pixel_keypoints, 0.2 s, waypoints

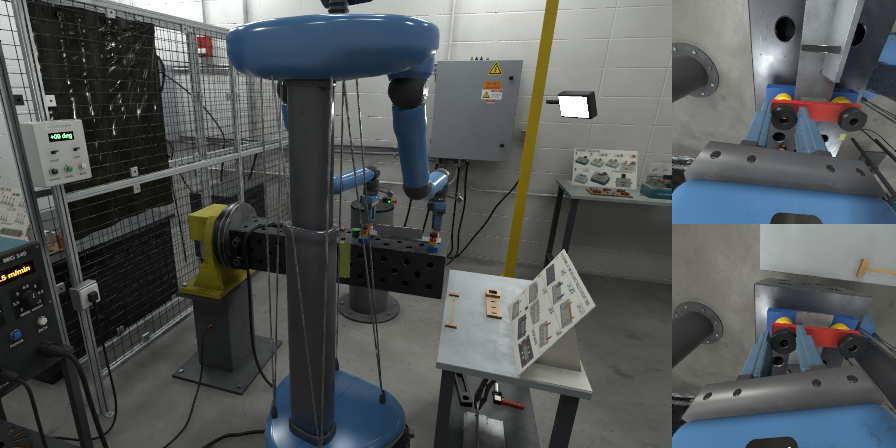R 442 13 1783, -1 95 31, -2 31 -95, 34. L 156 -19 1870, -1 95 31, -42 28 -86, 35. Base. Camera 791, 1 -95 -31

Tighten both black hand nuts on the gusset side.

R601464500599502491598504509 L534455500531493509534492491 B500500500
